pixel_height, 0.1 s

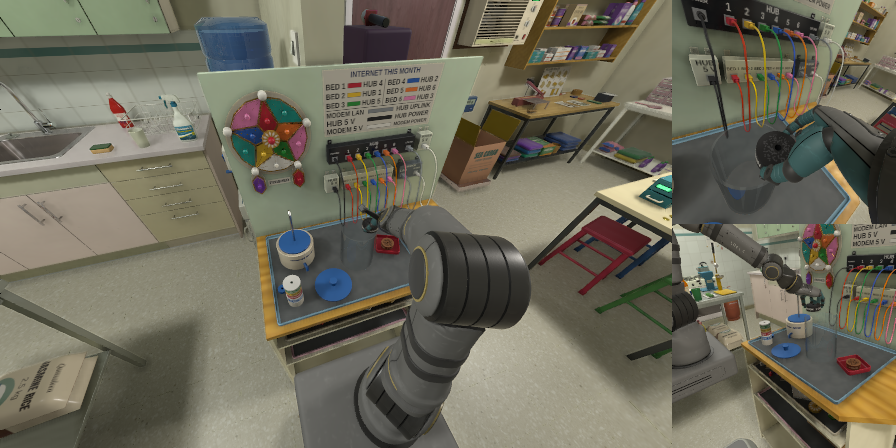R 118 518 538, -43 85 31, 59 0 81, 33, tips 12 7 105, 12 68 105, 6 37 54. Base. Head -18 44. Camera 766, 0 69 72, 100 0 0

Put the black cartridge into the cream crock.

R362219262500502500485t500511499i501489499m500500501 B500500500 E501500
